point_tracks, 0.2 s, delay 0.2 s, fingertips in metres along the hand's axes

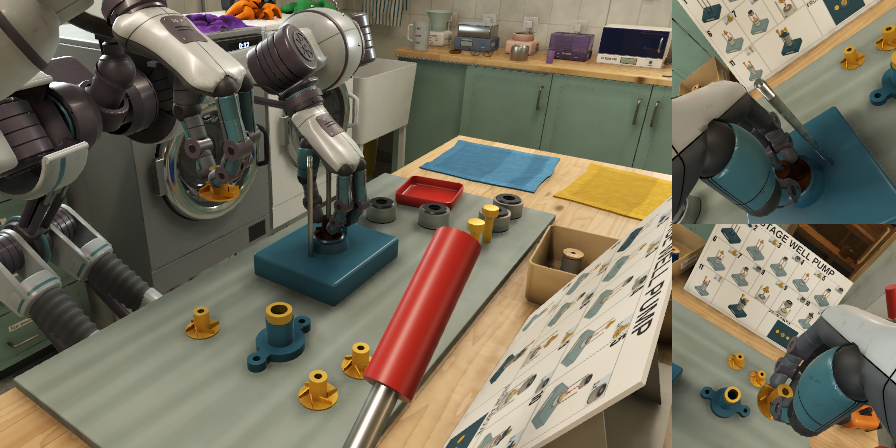R -135 -65 615, 0 90 43, 82 25 -51, 8, tips 21 45 152, 34 73 154, 9 72 154. L -12 -12 870, -5 89 46, -81 -30 50, 17, tips 22 -37 153, 34 -76 155, 9 -75 155. Camera 1374, 1 -90 -44
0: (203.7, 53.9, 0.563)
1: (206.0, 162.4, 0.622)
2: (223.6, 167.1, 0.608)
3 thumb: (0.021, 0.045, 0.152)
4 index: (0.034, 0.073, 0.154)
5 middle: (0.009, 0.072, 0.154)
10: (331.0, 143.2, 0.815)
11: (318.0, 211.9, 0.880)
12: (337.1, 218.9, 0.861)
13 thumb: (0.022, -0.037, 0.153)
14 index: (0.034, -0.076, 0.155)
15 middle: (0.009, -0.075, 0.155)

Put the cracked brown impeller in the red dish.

0: (203.7, 53.9, 0.563)
1: (208.5, 163.0, 0.620)
2: (221.2, 166.4, 0.610)
3 thumb: (0.023, 0.066, 0.144)
4 index: (0.031, 0.061, 0.150)
5 middle: (0.008, 0.062, 0.149)
10: (331.0, 143.5, 0.816)
11: (322.5, 213.8, 0.876)
12: (332.7, 217.5, 0.866)
13 thumb: (0.023, -0.052, 0.149)
14 index: (0.033, -0.066, 0.152)
15 middle: (0.009, -0.066, 0.152)
